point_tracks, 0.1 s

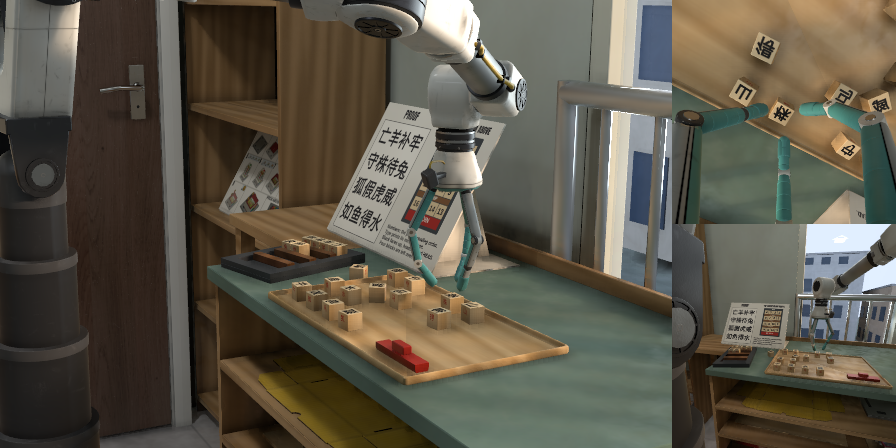R 179 85 1597, -1 98 21, -46 -19 87, 42, tips 0 -27 200, 24 13 200, -24 14 200. Base. Camera 1267, 0 -98 -22
0: (452.3, 202.1, 1.571)
1: (461.2, 282.7, 1.570)
2: (439.1, 273.2, 1.624)
3: (0.000, -0.027, 0.200)
4: (0.024, 0.013, 0.200)
5: (-0.024, 0.014, 0.200)
base: (0.000, 0.000, 0.000)

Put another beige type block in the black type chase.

0: (453.7, 202.8, 1.569)
1: (462.9, 283.5, 1.568)
2: (440.6, 274.0, 1.622)
4: (0.024, 0.014, 0.200)
